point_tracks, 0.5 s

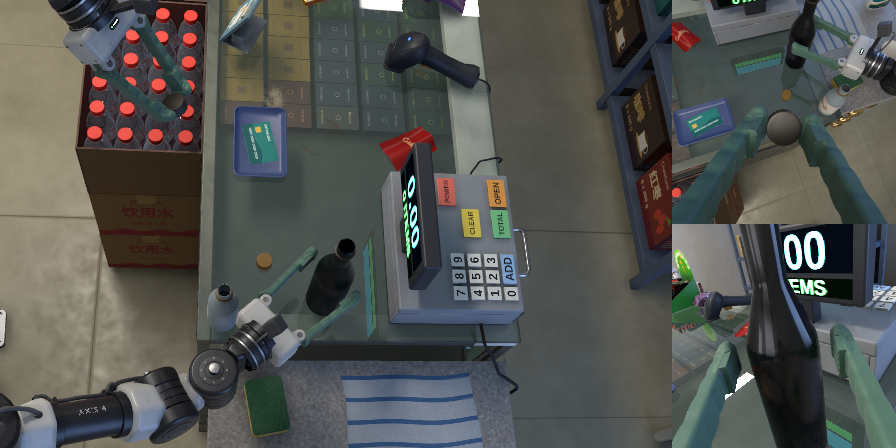R -10 88 1316, 69 -57 46, 70 69 -19, 84. L -229 -172 1128, 48 57 66, -41 82 -41, 30. Camera 2309, 15 -39 -91
0: (275.5, 323.7, 1.261)
1: (306.8, 254.7, 1.326)
2: (351.7, 300.3, 1.306)
10: (111.9, 35.3, 1.048)
11: (160.4, 112.3, 1.118)
12: (178.2, 84.9, 1.138)

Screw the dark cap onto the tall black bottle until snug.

0: (279.9, 320.2, 1.266)
1: (324.3, 265.2, 1.325)
2: (342.3, 283.6, 1.317)
10: (111.6, 35.3, 1.048)
11: (165.5, 103.9, 1.124)
12: (172.7, 93.0, 1.132)
